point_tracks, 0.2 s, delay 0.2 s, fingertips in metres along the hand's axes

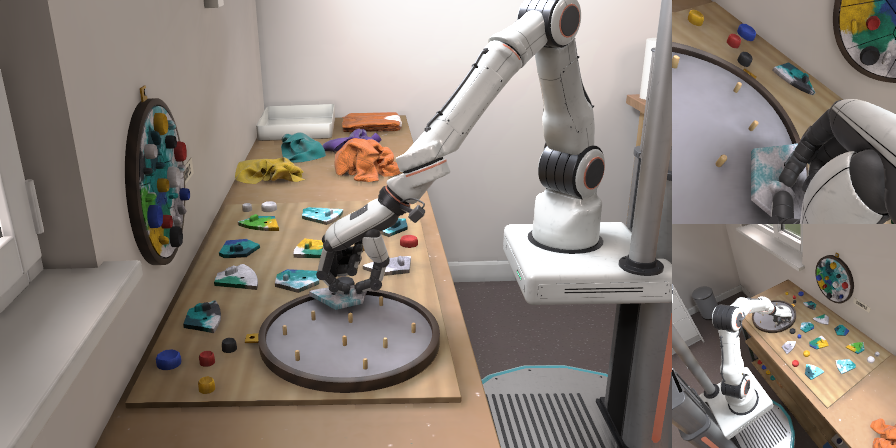R 32 137 1361, 2 93 37, -100 0 7, 0, tips 24 51 154, 26 79 156, 9 61 98, -14 57 88, -29 54 78. Base. Camera 679, -4 -93 -37
0: (350.5, 236.3, 1.317)
1: (356.4, 292.4, 1.361)
2: (346.3, 292.3, 1.362)
3 thumb: (0.024, 0.051, 0.154)
4 index: (0.026, 0.079, 0.156)
5 middle: (0.009, 0.061, 0.098)
6 ring: (-0.014, 0.057, 0.088)
7 little: (-0.029, 0.054, 0.078)
base: (0.000, 0.000, 0.000)

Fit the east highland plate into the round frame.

0: (350.9, 241.5, 1.322)
1: (356.9, 297.2, 1.365)
2: (346.5, 297.1, 1.366)
3 thumb: (0.026, 0.063, 0.149)
4 index: (0.028, 0.069, 0.150)
5 middle: (0.009, 0.061, 0.099)
7 little: (-0.028, 0.054, 0.077)
